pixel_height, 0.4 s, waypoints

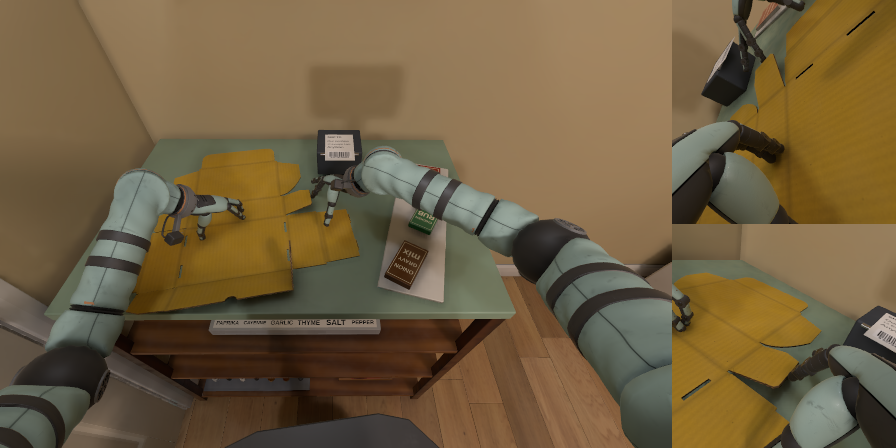R -34 501 478, -44 87 -23, -37 5 93, 81, tips 13 -11 103, 11 89 104, 4 129 85. L -258 524 442, -8 99 12, -76 2 -65, 81, tips 13 10 102, 18 -89 104, 3 -88 105. Base. Camera 537, 1 76 65, 100 -1 0

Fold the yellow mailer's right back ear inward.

R305203055511497488500t500500500i505500500m500499500 L223227004499500500491t503496501i500499500m502500502 B500500500
